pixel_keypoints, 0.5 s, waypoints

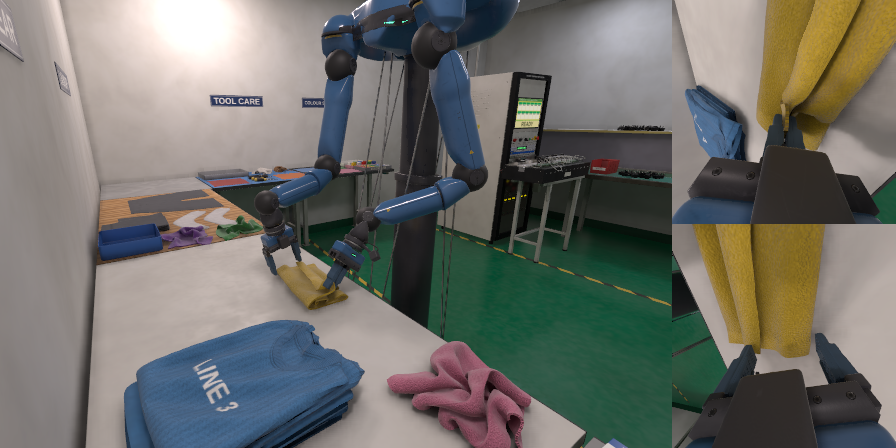R -166 133 1132, 20 88 42, -77 41 -49, 85. L -17 176 977, -51 85 -15, 67 50 55, 7. Base. Camera 1278, -1 -96 -29

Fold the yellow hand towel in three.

R445503486462545476445558494 L516532501501591508489580493 B500500500
